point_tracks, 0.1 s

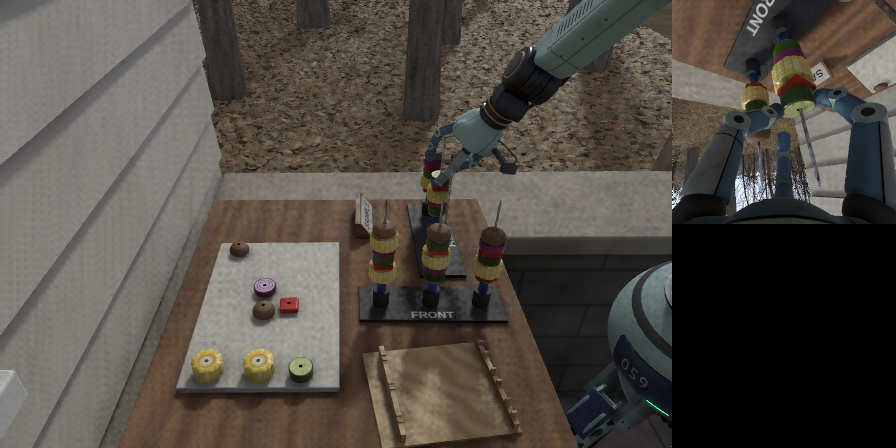R 216 -110 1026, -43 53 73, -90 -21 -38, 43, tips 0 -8 147, 38 22 147, -33 19 147. Base. Camera 656, -1 -82 -57
0: (480.8, 128.2, 0.938)
1: (455.6, 171.9, 1.038)
2: (429.7, 164.1, 1.014)
3: (0.000, -0.008, 0.147)
4: (0.038, 0.022, 0.147)
5: (-0.033, 0.019, 0.147)
base: (0.000, 0.000, 0.000)

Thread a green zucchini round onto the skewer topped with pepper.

0: (480.9, 128.0, 0.938)
1: (456.3, 171.9, 1.039)
2: (428.8, 163.7, 1.013)
3: (0.000, -0.008, 0.146)
4: (0.044, 0.025, 0.148)
